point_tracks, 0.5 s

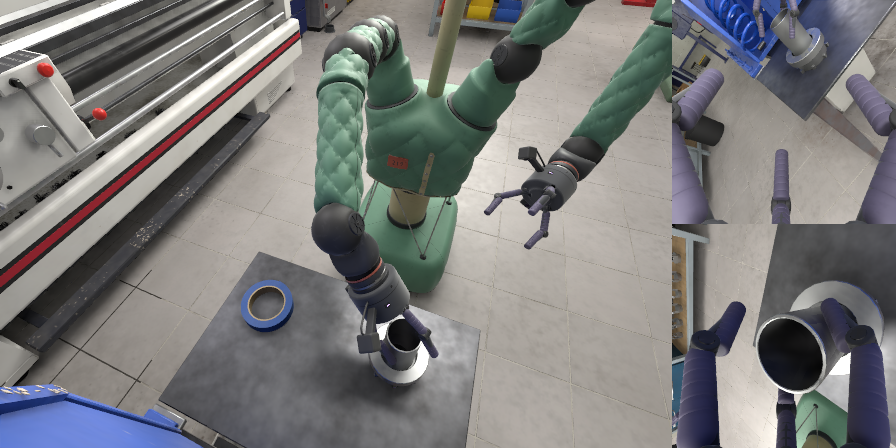R 128 203 531, 51 80 30, -84 54 -2, 70. L 347 2 616, -73 64 -25, -59 -41 69, 102. Camera 661, -2 -63 -77
0: (377.2, 290.9, 0.495)
1: (433.3, 328.9, 0.532)
2: (388.7, 358.4, 0.530)
10: (547.3, 186.9, 0.646)
11: (483.9, 212.1, 0.659)
12: (545.5, 238.2, 0.574)

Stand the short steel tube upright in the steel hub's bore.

0: (379.8, 293.4, 0.511)
1: (439.4, 330.8, 0.544)
2: (380.6, 363.1, 0.546)
10: (547.2, 187.0, 0.646)
11: (483.8, 212.1, 0.659)
12: (545.4, 238.2, 0.574)
